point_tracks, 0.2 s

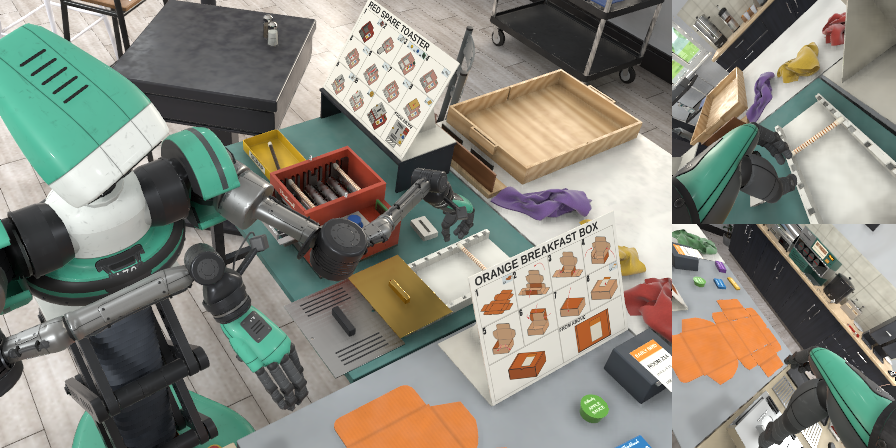R -102 234 1130, -4 73 68, 82 41 -39, 96, tips 15 -12 123, 21 106 124, 4 106 125, -13 107 122, -28 104 102. L 288 26 1773, -8 74 66, -84 30 -44, 21, tips 15 -29 125, 24 -65 125, 7 -65 126, -10 -40 66, -22 -39 59. Base. Camera 1320, 4 -73 -68
0: (268.4, 323.7, 1.049)
1: (241.3, 354.6, 1.153)
2: (299.7, 391.1, 1.108)
3: (0.015, -0.012, 0.123)
4: (0.021, 0.106, 0.124)
5: (0.004, 0.106, 0.125)
6: (-0.013, 0.107, 0.122)
7: (-0.028, 0.104, 0.102)
10: (461.9, 195.9, 1.694)
11: (445.8, 236.1, 1.764)
12: (458.8, 231.0, 1.782)
13: (0.015, -0.029, 0.125)
14: (0.024, -0.065, 0.125)
15: (0.007, -0.065, 0.126)
16: (-0.010, -0.040, 0.066)
17: (-0.022, -0.039, 0.059)
base: (0.000, 0.000, 0.000)

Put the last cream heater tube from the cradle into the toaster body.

0: (268.4, 323.7, 1.049)
1: (241.3, 354.7, 1.153)
2: (299.7, 391.2, 1.108)
10: (478.8, 207.8, 1.704)
11: (463.4, 247.3, 1.776)
12: (476.0, 241.6, 1.793)
13: (0.015, -0.030, 0.125)
17: (-0.021, -0.039, 0.059)
